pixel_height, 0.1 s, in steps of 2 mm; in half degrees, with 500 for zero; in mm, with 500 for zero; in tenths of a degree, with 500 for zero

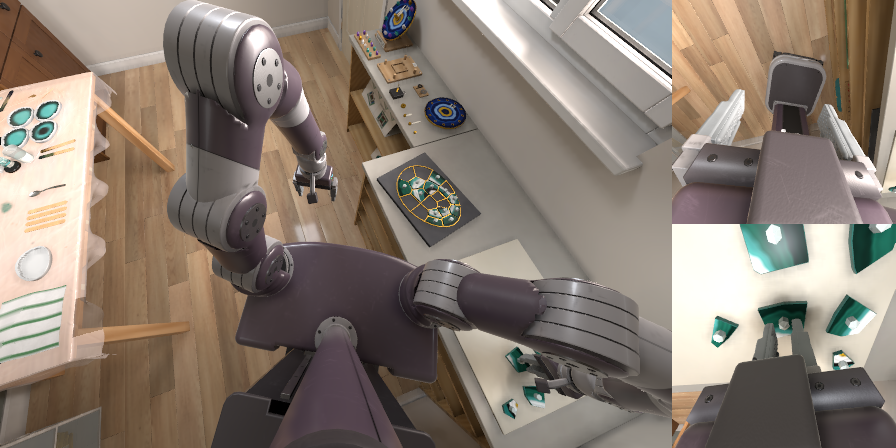R 574 770 -145, -1 100 1, 41 1 -91, 21. L -60 622 346, 0 100 0, 99 0 -17, 94. Base. Camera 1587, 0 93 36, 100 0 0

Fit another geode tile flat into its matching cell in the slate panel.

R528362406500500500500 L316192482500500500500 B500500500
